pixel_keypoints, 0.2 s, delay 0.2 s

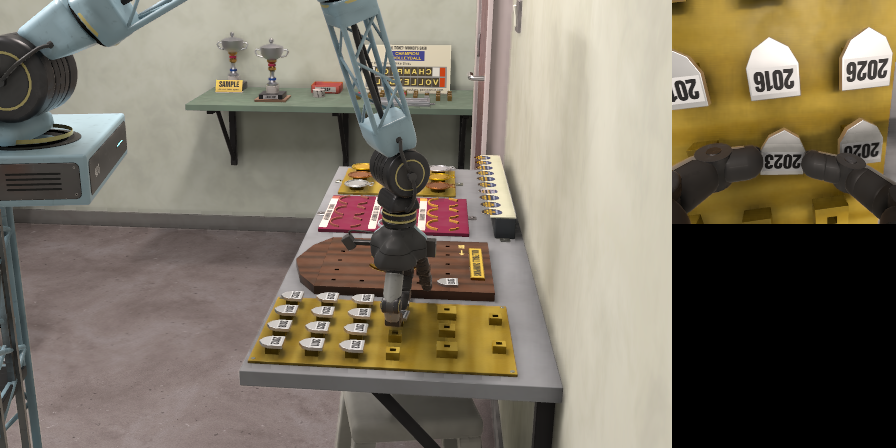R 115 163 1557, 3 93 37, 27 -36 89, 30, tips 0 -29 158, 30 117 163, 0 24 160, -30 118 163. Base. Camera 651, 0 -95 -30

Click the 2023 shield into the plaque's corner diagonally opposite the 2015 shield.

R562540500560638504563624495t500503499i500490506m500496499r500493505 B500500500
